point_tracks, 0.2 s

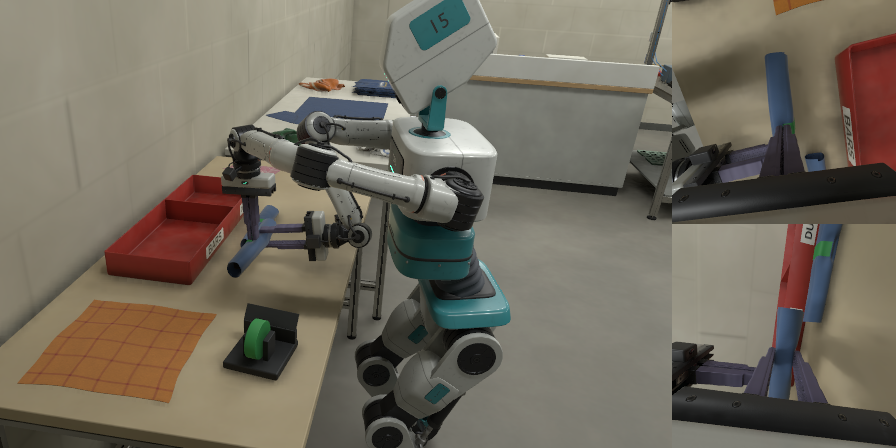R -191 36 1552, -98 2 17, 9 91 40, 31. L -217 27 1497, 2 91 41, -97 -7 21, 2. Base. Camera 770, 5 -91 -42
0: (307.7, 235.2, 1.531)
1: (263.4, 227.5, 1.541)
2: (266.0, 244.5, 1.562)
10: (248.4, 190.4, 1.448)
11: (248.4, 232.9, 1.499)
12: (256.1, 233.5, 1.495)
base: (0.000, 0.000, 0.000)

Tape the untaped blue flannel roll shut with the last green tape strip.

0: (307.7, 235.2, 1.531)
1: (263.5, 228.3, 1.542)
2: (265.8, 243.4, 1.560)
10: (247.2, 191.4, 1.451)
11: (248.4, 234.0, 1.501)
12: (256.7, 234.4, 1.496)
